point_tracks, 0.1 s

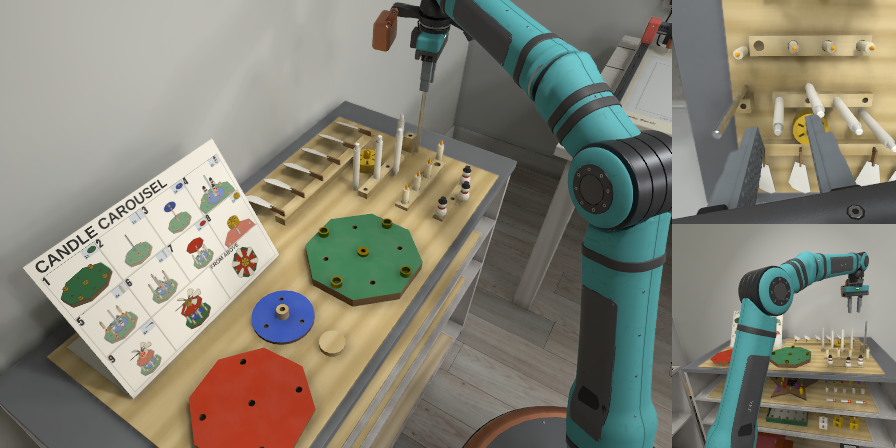R 205 -321 1152, 0 72 70, -36 65 -67, 34. Base. Camera 834, 0 -72 -70
0: (433.5, 27.7, 1.068)
1: (428.9, 74.8, 1.170)
2: (423.2, 85.8, 1.133)
base: (0.000, 0.000, 0.000)

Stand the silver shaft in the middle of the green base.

0: (433.3, 22.7, 1.131)
1: (428.7, 67.8, 1.232)
2: (424.0, 78.2, 1.195)
